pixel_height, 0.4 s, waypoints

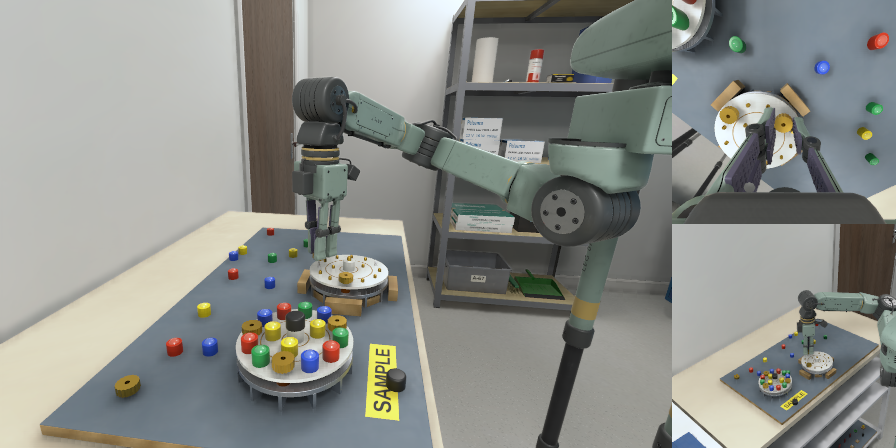R -25 218 594, 0 100 0, -66 0 75, 22. Base. Camera 315, 1 28 96, 100 -2 0

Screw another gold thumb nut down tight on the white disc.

R318249090500500500478 B500500500
